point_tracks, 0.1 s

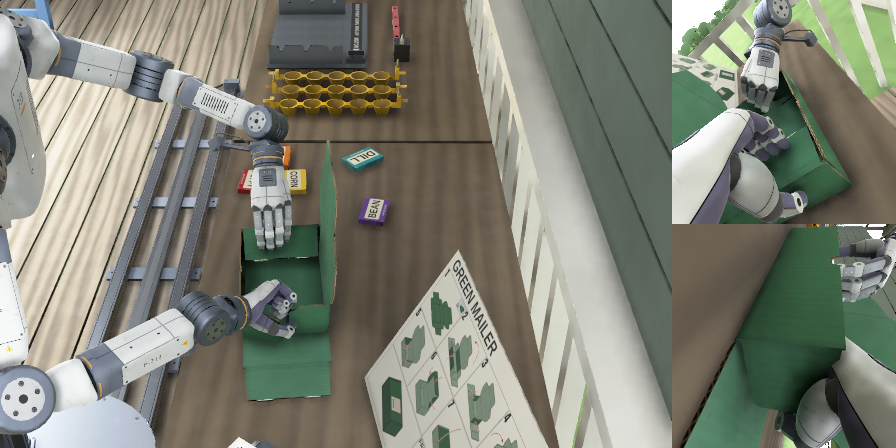R -72 183 1624, 79 46 40, 2 -67 74, 0, tips 12 35 107, 20 48 106, 7 45 62, -11 43 56, -22 42 51. L -141 25 1767, 3 89 45, -8 -44 89, 52, tips 15 -13 125, 21 -80 125, 4 -80 125, -13 -81 122, -27 -83 109. Base. Camera 1135, -1 -81 -59
0: (240.6, 295.0, 1.576)
1: (295.2, 327.2, 1.616)
2: (295.8, 319.0, 1.631)
3: (0.012, 0.035, 0.107)
4: (0.020, 0.048, 0.106)
5: (0.007, 0.045, 0.062)
6: (-0.011, 0.043, 0.056)
7: (-0.022, 0.042, 0.051)
10: (260.0, 180.1, 1.713)
11: (263.7, 227.4, 1.799)
12: (263.9, 243.9, 1.735)
13: (0.015, -0.013, 0.125)
14: (0.021, -0.080, 0.125)
15: (0.004, -0.080, 0.125)
16: (-0.013, -0.081, 0.122)
17: (-0.027, -0.083, 0.109)
base: (0.000, 0.000, 0.000)

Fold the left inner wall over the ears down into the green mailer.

0: (241.6, 299.6, 1.581)
1: (296.9, 330.9, 1.620)
2: (297.4, 322.7, 1.635)
3: (0.016, 0.047, 0.100)
4: (0.022, 0.039, 0.100)
7: (-0.021, 0.042, 0.052)
10: (260.8, 180.6, 1.715)
11: (264.3, 227.8, 1.801)
12: (264.4, 244.3, 1.737)
17: (-0.027, -0.082, 0.109)
